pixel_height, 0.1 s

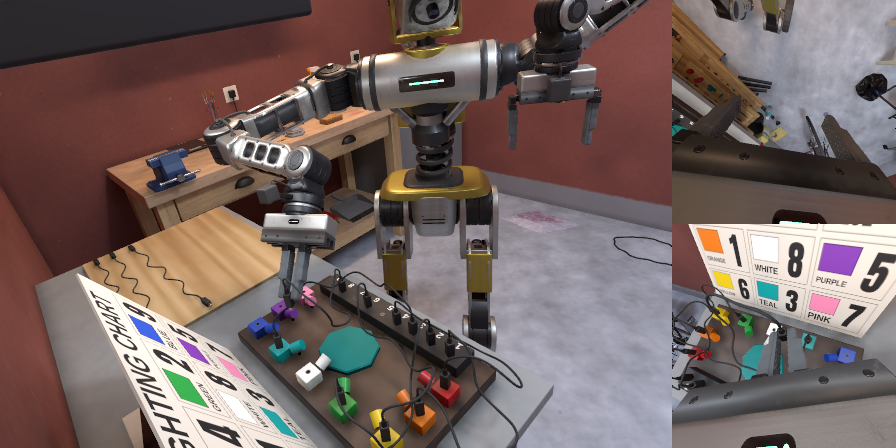R -129 373 502, -23 71 -67, -95 0 32, 11. L 350 264 715, 0 100 0, 97 0 -23, 110. Base. Camera 524, -7 47 88, 99 15 0

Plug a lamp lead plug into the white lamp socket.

R294303146499501500489 L548139260 B500500500
